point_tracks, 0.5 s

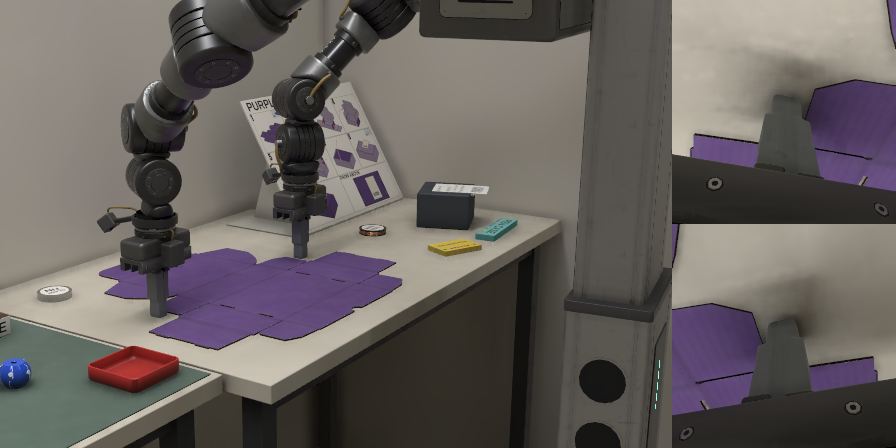R -67 52 1918, 0 97 25, 54 -21 82, 0. L -278 133 1599, -1 97 25, 54 -21 81, 0. Base. Camera 540, 0 -97 -25
0: (299.2, 188.1, 1.888)
1: (296.5, 251.7, 1.910)
2: (302.6, 249.2, 1.926)
10: (154.6, 233.7, 1.569)
11: (161.9, 306.0, 1.607)
12: (153.2, 309.5, 1.591)
base: (0.000, 0.000, 0.000)

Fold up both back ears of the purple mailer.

0: (295.2, 190.2, 1.877)
1: (292.6, 254.2, 1.899)
2: (298.8, 251.7, 1.915)
10: (160.3, 233.0, 1.579)
11: (167.8, 304.9, 1.617)
12: (159.2, 308.4, 1.601)
